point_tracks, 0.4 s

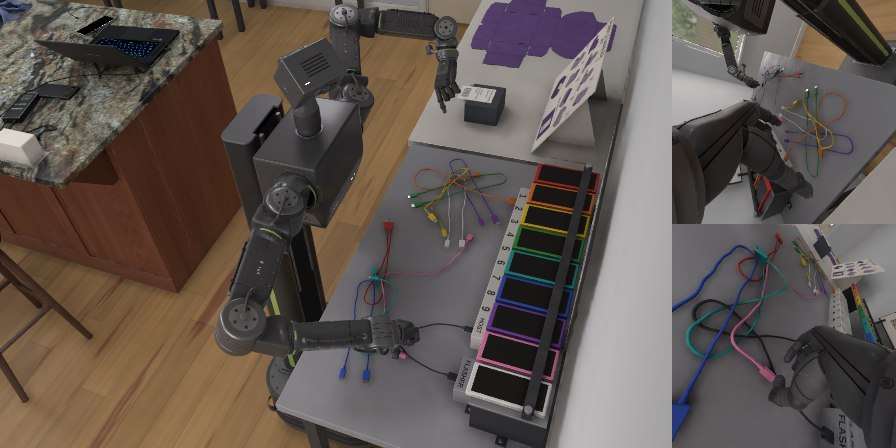R 158 299 1565, 21 75 62, 45 -64 62, 11, tips 14 22 90, 14 57 91, 6 36 62, -8 34 56, -18 33 50. L 340 -364 1926, 47 73 50, 51 -68 53, 61, tips 13 11 103, 13 -89 104, 5 -37 63, -8 -34 56, -18 -33 50. Base. Camera 1370, -11 -69 -71
0: (392.9, 314.5, 1.490)
1: (398.3, 352.7, 1.555)
2: (403.4, 342.7, 1.575)
3: (0.014, 0.022, 0.090)
4: (0.014, 0.057, 0.091)
5: (0.006, 0.036, 0.062)
6: (-0.008, 0.034, 0.056)
7: (-0.018, 0.033, 0.050)
10: (434.4, 64.8, 1.867)
11: (456.1, 91.5, 1.947)
12: (444.6, 107.6, 1.905)
13: (0.013, 0.011, 0.103)
14: (0.013, -0.089, 0.104)
15: (0.005, -0.037, 0.063)
16: (-0.008, -0.034, 0.056)
17: (-0.018, -0.033, 0.050)
base: (0.000, 0.000, 0.000)

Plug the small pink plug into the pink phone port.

0: (394.7, 318.1, 1.520)
1: (397.7, 359.1, 1.575)
2: (403.0, 350.1, 1.596)
4: (0.014, 0.057, 0.092)
10: (434.7, 64.8, 1.867)
11: (456.2, 91.6, 1.948)
12: (444.8, 107.6, 1.905)
13: (0.013, 0.011, 0.104)
14: (0.012, -0.090, 0.104)
15: (0.005, -0.037, 0.064)
16: (-0.009, -0.034, 0.056)
17: (-0.017, -0.033, 0.050)
